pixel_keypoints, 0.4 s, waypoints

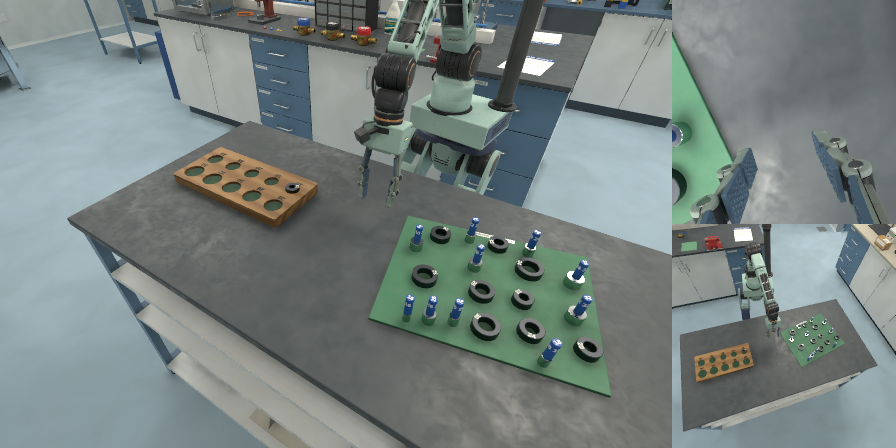R 100 -74 893, -7 82 56, -85 -34 39, 60. Base. Camera 617, -1 -76 -65

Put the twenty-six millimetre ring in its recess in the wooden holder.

R616422432621497446589478454
